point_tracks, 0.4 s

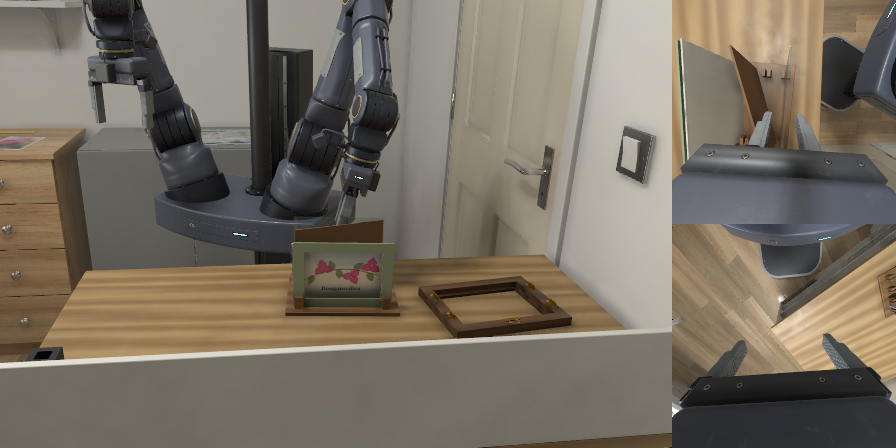R -423 -208 1202, -2 93 36, 92 16 -37, 110. L 11 -7 1193, -28 91 31, -2 -33 94, 34. Base. Camera 547, 2 -94 -35
0: (116.1, 56.4, 1.159)
1: (97.7, 115.5, 1.226)
2: (148.9, 121.7, 1.178)
10: (358.3, 162.4, 1.155)
11: (340.2, 214.9, 1.218)
12: (341.2, 223.8, 1.168)
base: (0.000, 0.000, 0.000)

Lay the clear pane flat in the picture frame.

0: (116.1, 56.4, 1.160)
1: (97.7, 115.5, 1.226)
2: (148.9, 121.7, 1.178)
10: (358.5, 162.0, 1.156)
11: (340.7, 217.4, 1.203)
12: (341.1, 220.7, 1.184)
